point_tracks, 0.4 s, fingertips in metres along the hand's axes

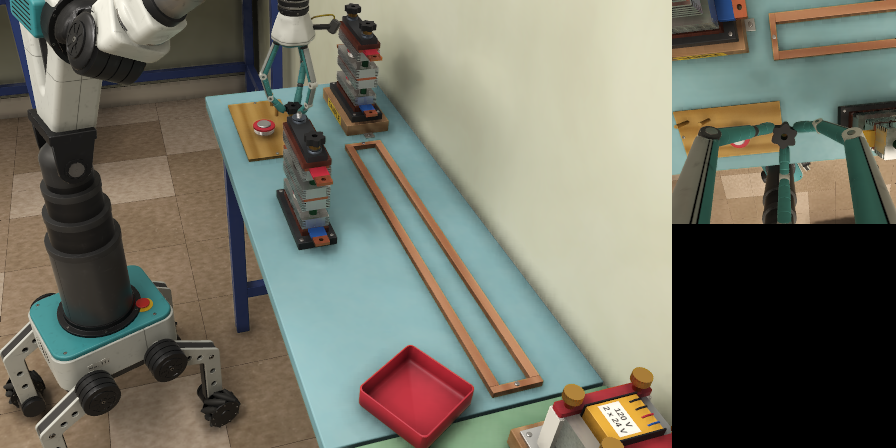R -89 -243 1449, -4 79 61, -32 57 -76, 30, tips 0 -21 198, 19 11 199, -18 11 198. Camera 828, 4 -79 -61
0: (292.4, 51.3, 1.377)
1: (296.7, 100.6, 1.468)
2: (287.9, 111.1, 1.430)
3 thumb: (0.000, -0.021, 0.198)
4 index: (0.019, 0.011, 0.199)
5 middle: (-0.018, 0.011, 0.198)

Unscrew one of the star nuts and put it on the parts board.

0: (291.8, 80.8, 1.450)
1: (297.4, 128.1, 1.535)
2: (285.9, 133.9, 1.513)
3 thumb: (0.001, -0.005, 0.193)
4 index: (-0.003, -0.003, 0.190)
5 middle: (0.003, -0.002, 0.190)
